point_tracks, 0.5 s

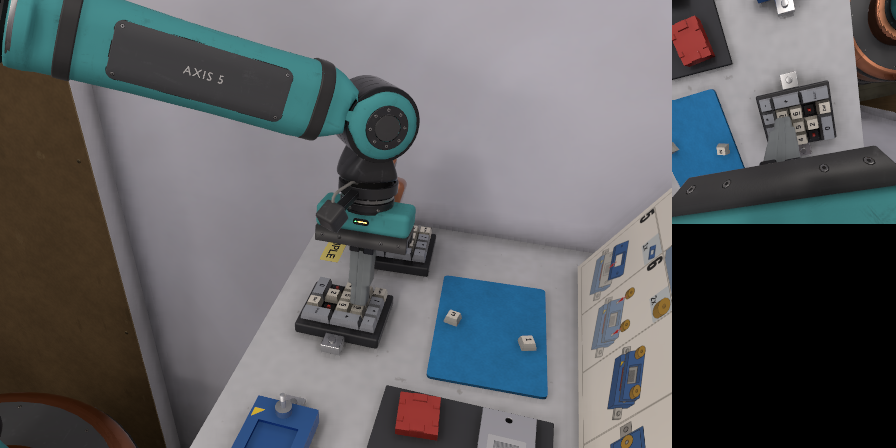R 30 87 791, -5 92 39, -96 -16 25, 0. Camera 566, -1 -82 -57
0: (365.9, 203.2, 0.744)
1: (366.8, 293.8, 0.788)
2: (351.4, 290.8, 0.793)

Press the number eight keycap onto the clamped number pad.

0: (373.8, 189.5, 0.731)
1: (383.8, 283.9, 0.773)
2: (349.9, 278.0, 0.783)
